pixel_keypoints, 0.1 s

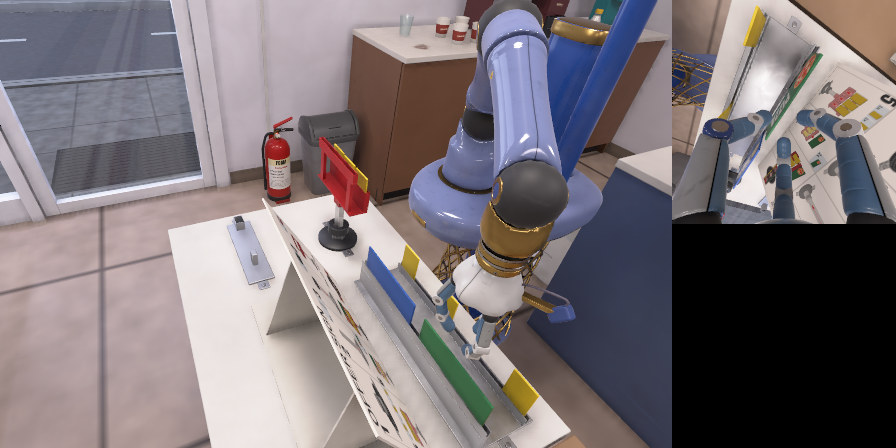R 195 162 589, -6 77 63, -91 22 -36, 34, tips 0 -25 147, 22 13 147, -22 12 147. Base. Camera 658, 5 -78 -62

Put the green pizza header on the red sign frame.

R651595512642665510612685508t500500500i500500500m500500500 B500500500
